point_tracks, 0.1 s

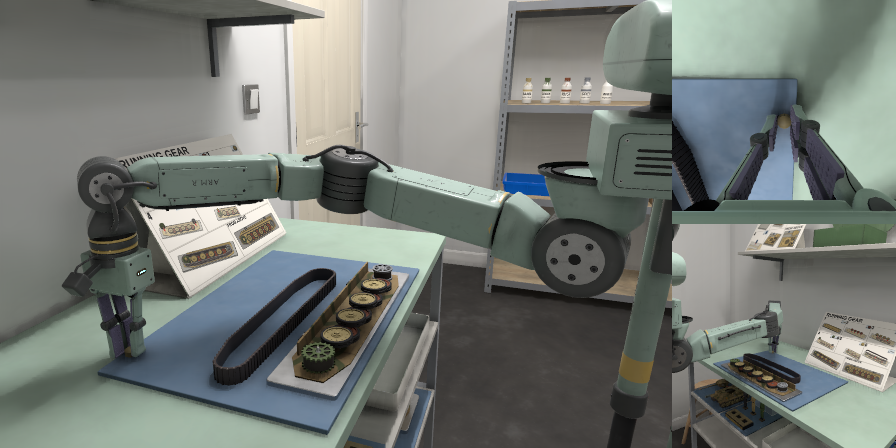R -313 179 747, 1 96 30, -93 -9 35, 16. Base. Camera 417, -1 -96 -29
0: (117.3, 267.6, 0.711)
1: (138.2, 343.1, 0.740)
2: (119.6, 338.9, 0.753)
base: (0.000, 0.000, 0.000)

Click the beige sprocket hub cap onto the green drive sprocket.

0: (115.8, 256.9, 0.706)
1: (135.0, 333.0, 0.737)
2: (119.7, 329.7, 0.747)
